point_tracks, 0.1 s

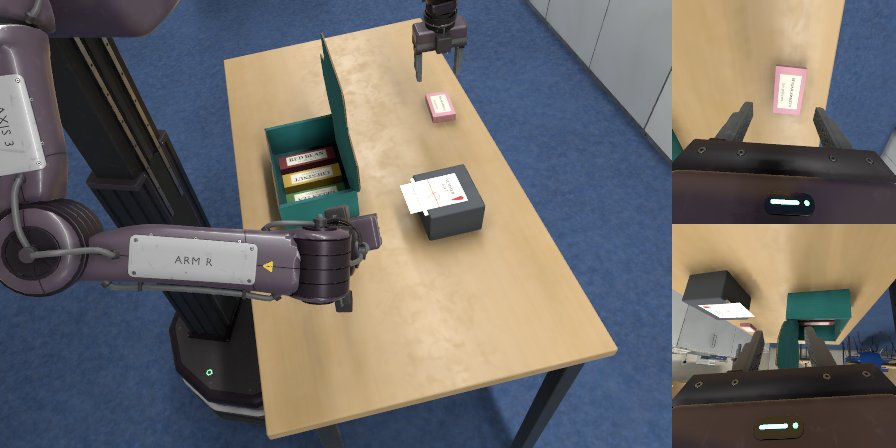R 23 5 872, 15 -15 98, -97 18 17, 51. L 235 -351 1212, 11 62 77, 99 -16 -1, 77. Base. Camera 860, -11 -62 -78
0: (338.6, 238.7, 0.755)
1: (369.8, 222.1, 0.866)
2: (328.1, 229.7, 0.879)
10: (438.9, 23.4, 1.120)
11: (457.6, 67.6, 1.212)
12: (415.9, 74.5, 1.213)
base: (0.000, 0.000, 0.000)

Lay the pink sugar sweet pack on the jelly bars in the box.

0: (338.8, 238.6, 0.755)
1: (370.0, 222.1, 0.866)
2: (328.3, 229.7, 0.879)
10: (439.0, 25.1, 1.123)
11: (457.8, 69.0, 1.215)
12: (416.2, 75.9, 1.216)
